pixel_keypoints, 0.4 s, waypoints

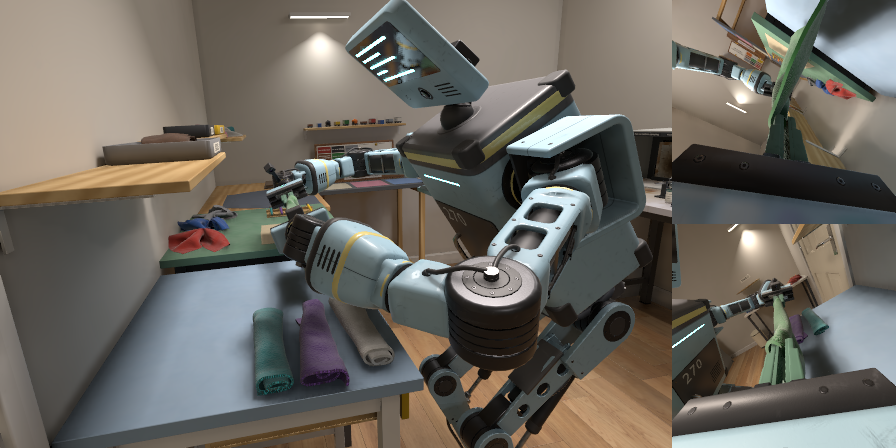R -126 -56 1063, 20 34 -92, -92 38 -6, 6. L -84 -2 843, -19 -14 97, -91 39 -12, 4. Base. Camera 1162, -5 -97 -25

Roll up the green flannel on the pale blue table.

R450451499456465497451471500 L466511497457502498464495496 B500500500
